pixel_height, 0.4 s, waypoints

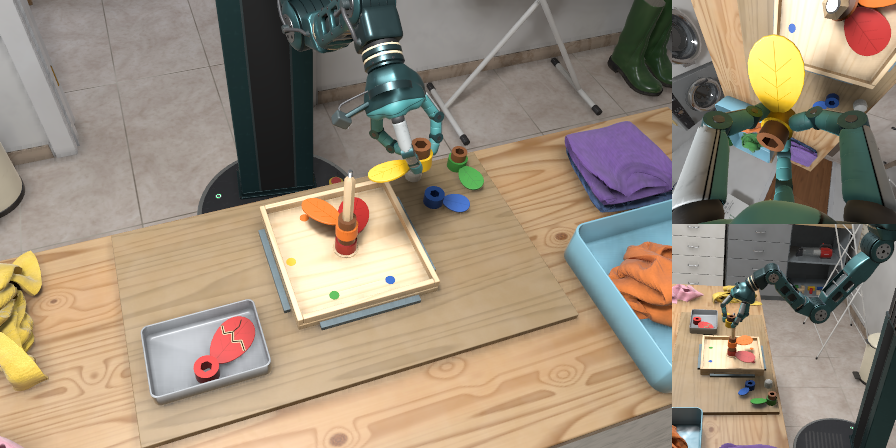R 144 711 704, 38 90 -23, 8 22 97, 31, tips 0 -27 153, 13 8 137, -24 14 154. Camera 966, 2 78 62, 100 -3 0

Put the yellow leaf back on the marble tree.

R360147282502514502485t500504499i499499500m503497499
